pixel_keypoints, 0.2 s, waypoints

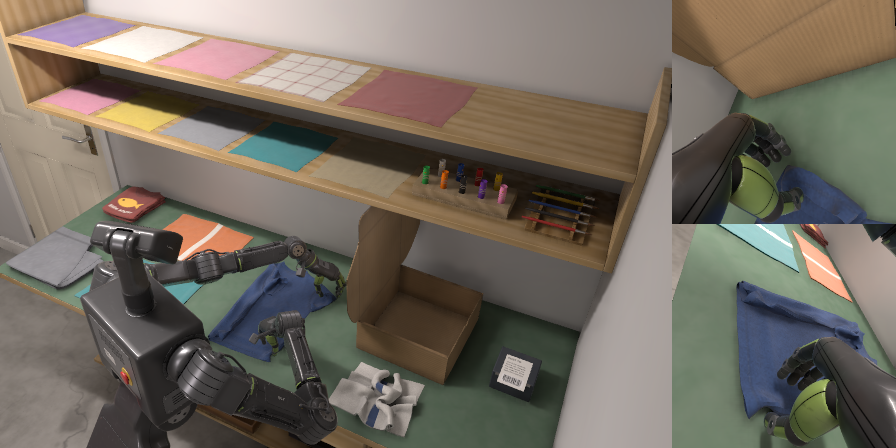R -207 382 1786, -3 79 61, -53 -53 66, 42, tips 14 19 124, 21 75 126, 4 75 125, -13 75 122, -28 77 109. L -22 240 1975, 4 82 57, -100 5 -1, 40, tips 15 -19 124, 21 -74 125, 4 -74 125, -13 -75 122, -27 -77 109. Base. Camera 1384, 0 -82 -58

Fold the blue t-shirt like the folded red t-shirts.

R432646505439696503429674507t500500500i500500500m500499500r500500500l500499500 L491569504t500499500i500501500m500501500r500501500l500500500 B500500500
